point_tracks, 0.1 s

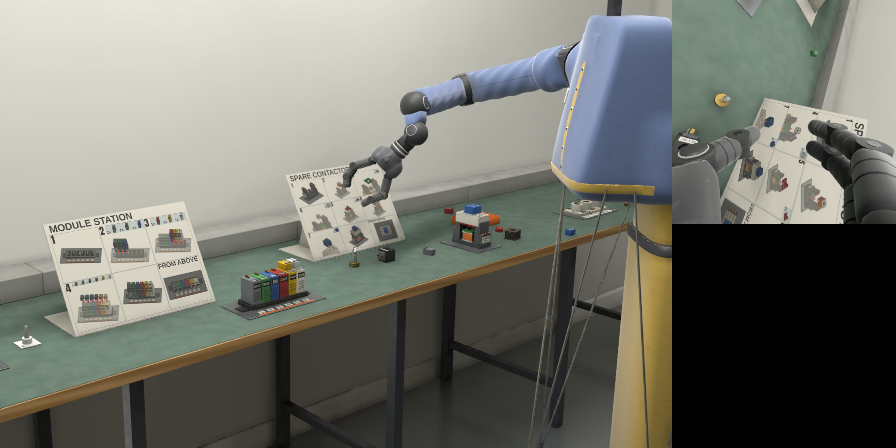R 69 -104 2863, -69 68 23, -67 -73 16, 61, tips 0 -43 177, 15 41 178, -15 41 178. Base. Camera 853, 1 -97 -25
0: (382.8, 164.4, 2.836)
1: (364.9, 199.7, 2.856)
2: (348.0, 181.4, 2.869)
3: (0.000, -0.043, 0.177)
4: (0.015, 0.041, 0.178)
5: (-0.015, 0.041, 0.178)
base: (0.000, 0.000, 0.000)

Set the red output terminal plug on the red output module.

0: (389.7, 161.7, 2.876)
1: (372.8, 196.6, 2.905)
2: (355.8, 178.8, 2.915)
